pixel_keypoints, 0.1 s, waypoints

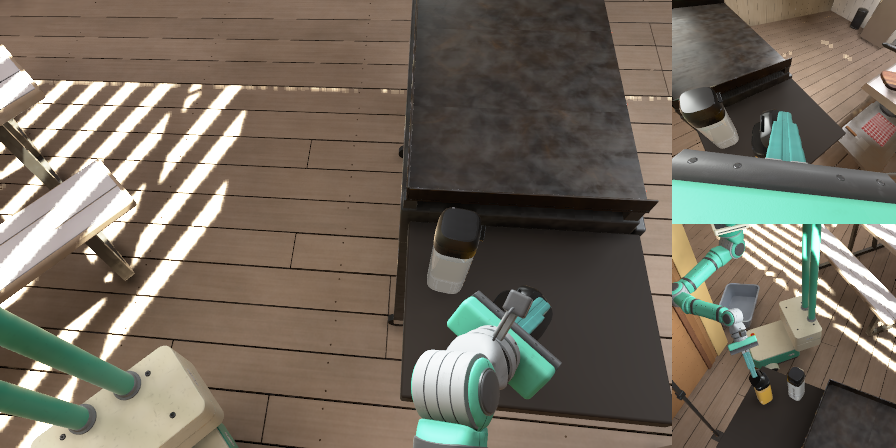R 295 124 734, 62 -17 76, 67 63 -40, 0. Camera 1006, -8 -48 -87

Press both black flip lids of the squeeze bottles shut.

R659666514682616514696633511
